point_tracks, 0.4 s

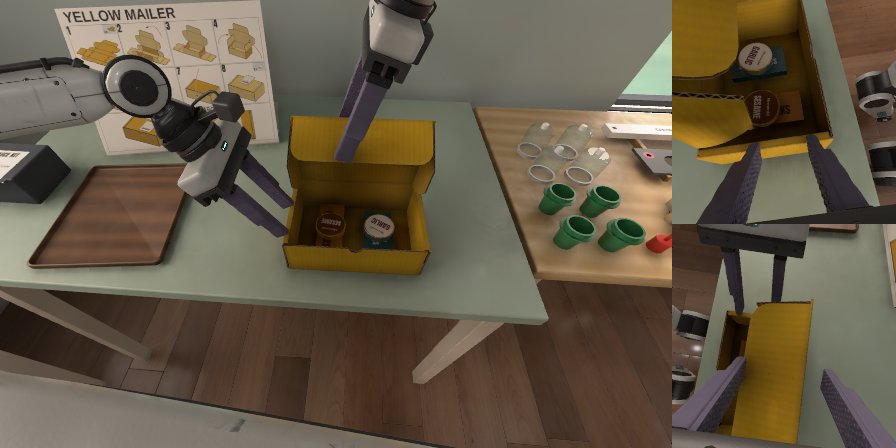R 16 -136 437, -31 57 76, 6 -79 61, 85. L -93 -15 508, 51 55 67, -6 80 -60, 52. Base. Head 8 53. Camera 482, 0 -61 -79
0: (380.1, 48.0, 0.345)
1: (343.9, 153.9, 0.405)
2: (346.9, 111.0, 0.469)
10: (228.4, 167.2, 0.427)
11: (276.9, 231.2, 0.486)
12: (284.1, 198.6, 0.529)
base: (0.000, 0.000, 0.000)
head: (0.148, 0.919)

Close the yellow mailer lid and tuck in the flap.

0: (378.3, 53.1, 0.349)
1: (343.6, 148.3, 0.420)
2: (345.1, 121.6, 0.460)
10: (232.8, 172.2, 0.434)
11: (279.5, 234.9, 0.493)
12: (286.5, 202.8, 0.536)
head: (0.147, 0.919)
